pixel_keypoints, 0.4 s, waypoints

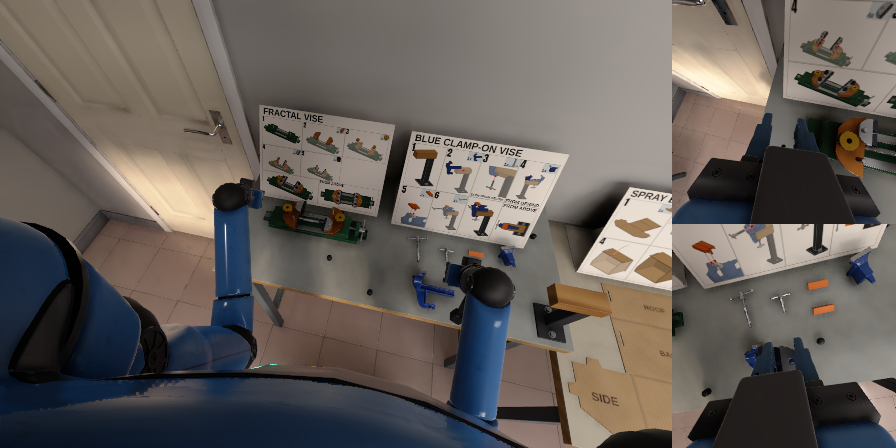R 314 126 752, 14 4 99, 97 21 -14, 28. L -255 -92 875, -7 -16 98, 97 24 11, 34. Base. Camera 1716, 0 -54 -84

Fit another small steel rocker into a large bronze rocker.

R570524579562521564569524570 L406457501 B500500500
